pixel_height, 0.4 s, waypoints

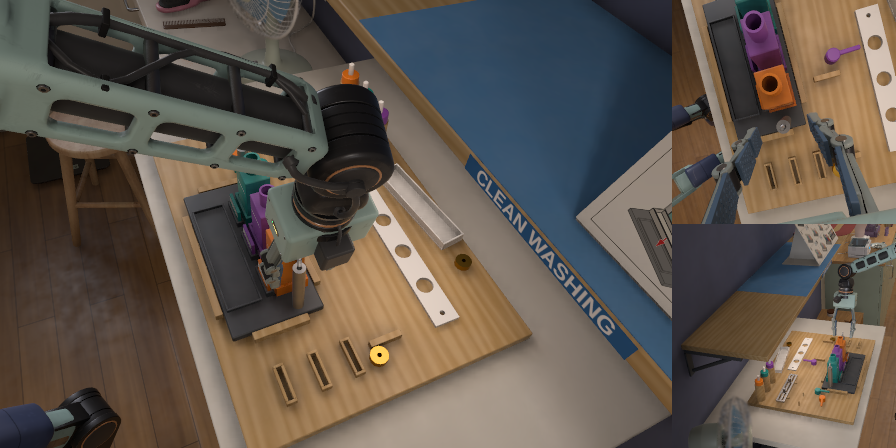R -2 527 352, -10 97 24, 91 0 42, 64. Base. Camera 671, 6 78 62, 100 -8 0

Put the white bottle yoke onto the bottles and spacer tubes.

R328264187500512504500 B500500500
